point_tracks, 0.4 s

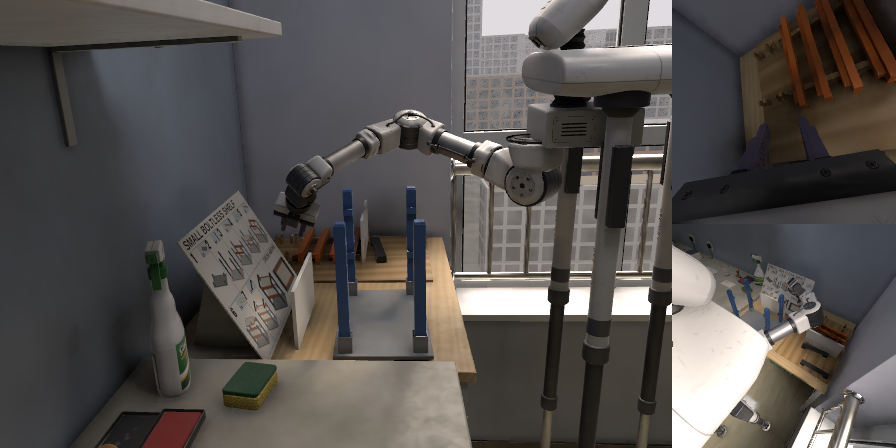R -118 13 1519, -17 53 83, 95 31 0, 39. Base. Camera 579, -5 -96 -28
0: (297.0, 203.4, 1.420)
1: (281.7, 224.5, 1.519)
2: (302.1, 231.2, 1.519)
base: (0.000, 0.000, 0.000)

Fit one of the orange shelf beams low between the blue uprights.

0: (296.6, 194.1, 1.524)
1: (287.0, 220.8, 1.618)
2: (306.7, 223.9, 1.613)
